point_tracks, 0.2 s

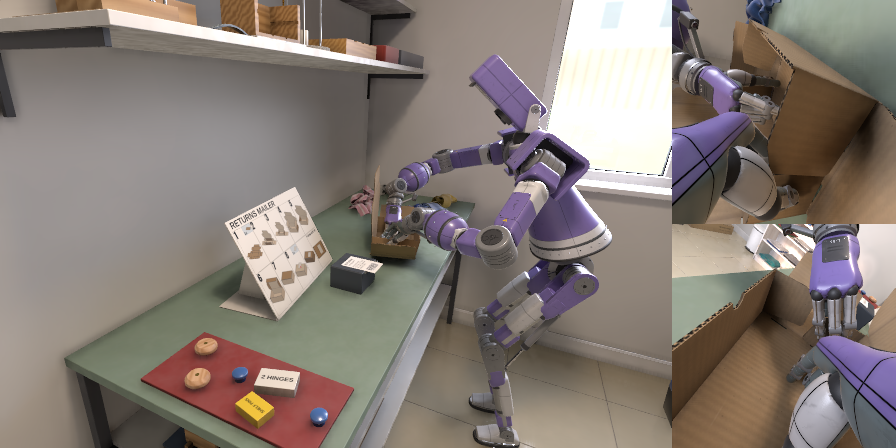R 242 63 1599, -3 94 33, -23 31 -92, 66, tips 14 -10 122, 15 100 125, 6 44 74, -10 40 66. L 189 80 1455, -68 65 34, -15 33 -93, 0, tips 16 -40 124, 25 -52 126, 4 -53 125, -12 -53 120. Base. Camera 1410, 2 -94 -34
0: (395.5, 210.6, 1.560)
1: (393.9, 234.5, 1.639)
2: (392.2, 241.8, 1.559)
3: (0.014, -0.010, 0.122)
4: (0.015, 0.100, 0.125)
5: (0.006, 0.044, 0.074)
6: (-0.010, 0.040, 0.066)
10: (408.4, 223.7, 1.415)
11: (384.7, 245.2, 1.446)
12: (384.9, 243.2, 1.464)
13: (0.016, -0.040, 0.124)
14: (0.025, -0.052, 0.126)
15: (0.004, -0.053, 0.125)
16: (-0.012, -0.053, 0.120)
base: (0.000, 0.000, 0.000)

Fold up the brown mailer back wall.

0: (395.5, 214.7, 1.569)
1: (394.2, 238.8, 1.642)
2: (392.6, 245.0, 1.577)
3: (0.019, -0.008, 0.123)
4: (0.014, 0.091, 0.127)
6: (-0.010, 0.040, 0.065)
10: (408.2, 224.5, 1.416)
11: (384.8, 246.3, 1.447)
12: (384.9, 244.2, 1.466)
13: (0.024, -0.063, 0.113)
14: (0.020, -0.036, 0.118)
15: (0.005, -0.047, 0.122)
16: (-0.012, -0.052, 0.120)
